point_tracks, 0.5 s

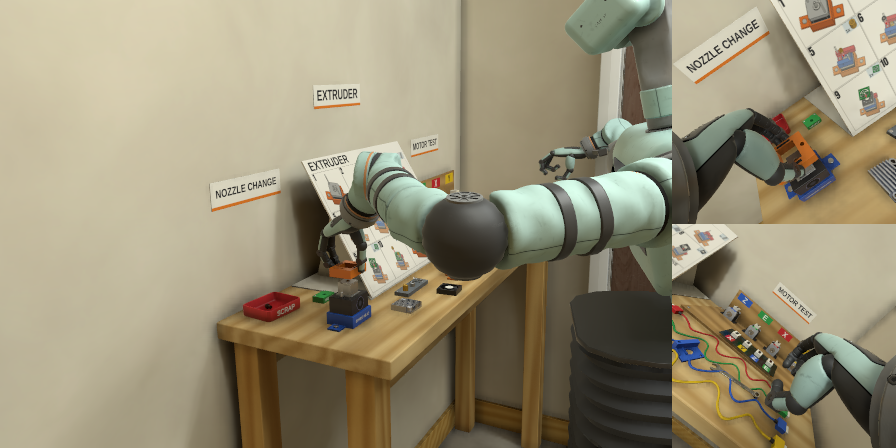R 602 -130 1710, -39 88 27, -81 -47 36, 12, tips 15 22 91, 15 56 92, 5 37 62. L 21 71 1055, 18 88 43, 85 8 -53, 35, tips 12 -15 105, 16 -62 105, 3 -62 105. Base. Camera 404, -4 -97 -22
0: (570.1, 138.0, 1.677)
1: (554.0, 179.5, 1.704)
2: (543.6, 174.5, 1.715)
3: (0.015, 0.022, 0.091)
4: (0.015, 0.056, 0.092)
5: (0.005, 0.037, 0.062)
10: (334.1, 201.8, 1.003)
11: (360.6, 265.6, 1.040)
12: (333.5, 261.9, 1.069)
13: (0.012, -0.015, 0.105)
14: (0.016, -0.062, 0.105)
15: (0.003, -0.062, 0.105)
base: (0.000, 0.000, 0.000)

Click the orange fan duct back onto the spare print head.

0: (570.1, 138.0, 1.677)
1: (554.0, 179.5, 1.704)
2: (543.6, 174.6, 1.715)
3: (0.015, 0.021, 0.091)
5: (0.005, 0.036, 0.063)
10: (342.7, 203.1, 1.007)
11: (358.1, 268.7, 1.047)
12: (338.3, 264.0, 1.068)
13: (0.018, -0.062, 0.081)
14: (0.017, -0.029, 0.091)
15: (0.004, -0.044, 0.098)
